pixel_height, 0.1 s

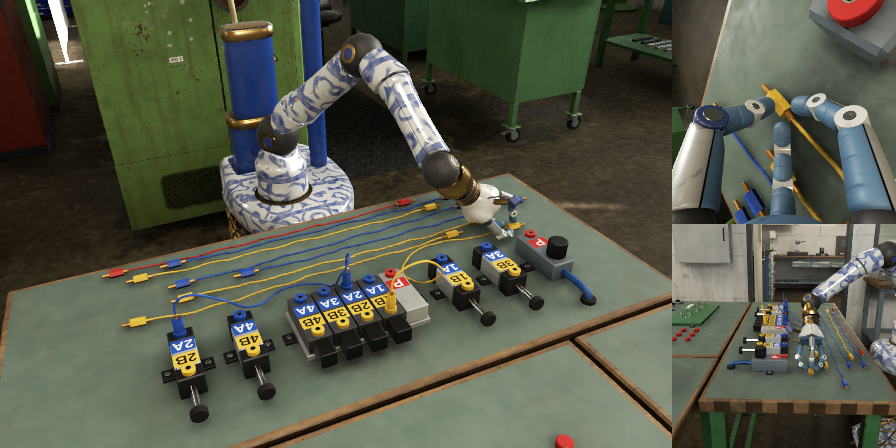R 363 683 1069, 68 69 25, -65 72 -25, 20, tips 0 -18 146, 16 7 146, -16 7 146. Base. Camera 701, -2 53 85, 100 3 0

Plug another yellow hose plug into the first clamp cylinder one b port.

R506225014500500500502t500500500i501502501m500503501 B500500500
